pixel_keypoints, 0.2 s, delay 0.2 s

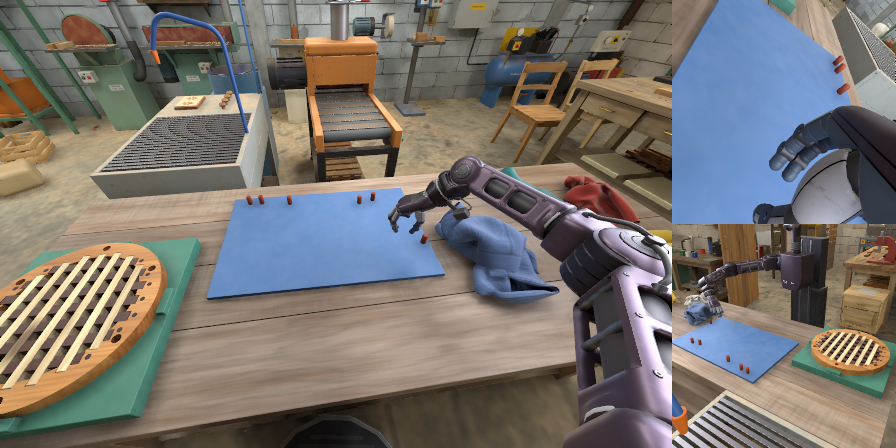R 180 12 624, -2 72 70, -96 -20 18, 27, tips 13 20 104, 20 59 105, 5 59 105, -9 34 55, -18 33 50. Base. Camera 534, 0 -71 -70

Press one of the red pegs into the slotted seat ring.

R602448542598503538580499537t500500500i500500500m500500500r500500500l500500500 B500500500
